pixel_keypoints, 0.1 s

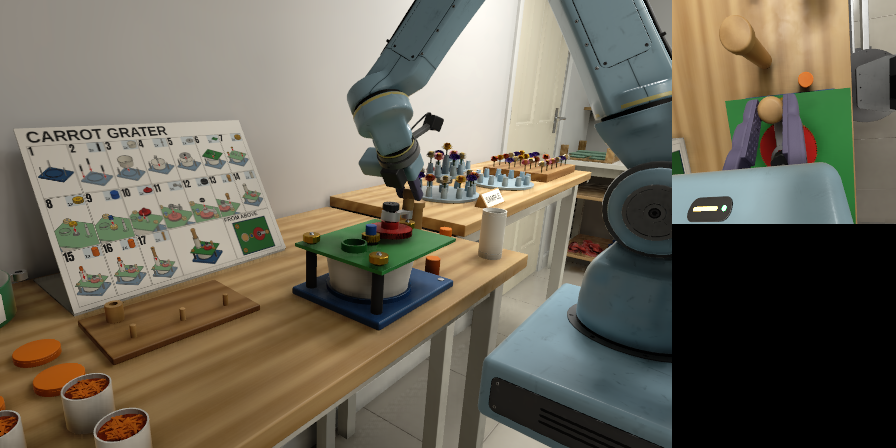R 139 -55 804, 39 62 69, 78 17 -60, 22. Camera 328, 2 -96 -28

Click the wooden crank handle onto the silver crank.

R556378495569449494585452501
